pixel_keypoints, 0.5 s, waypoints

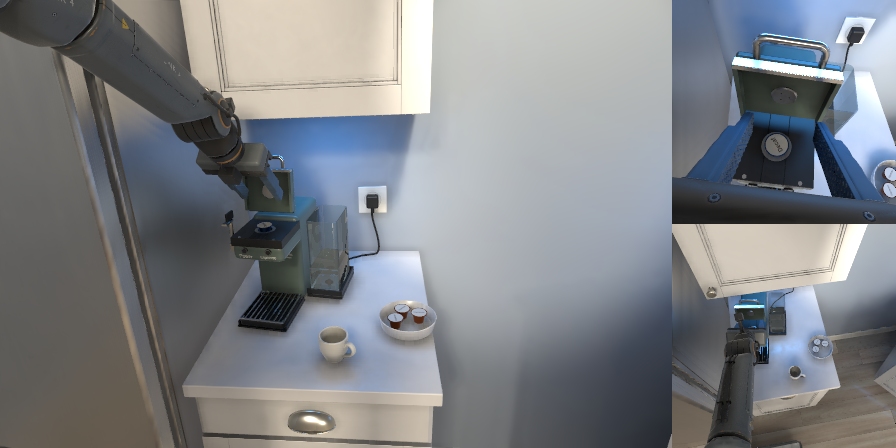R -163 -67 970, 20 39 90, 97 6 -25, 70. Camera 602, -5 -93 -37

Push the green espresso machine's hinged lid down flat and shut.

R406369519405400526454402520
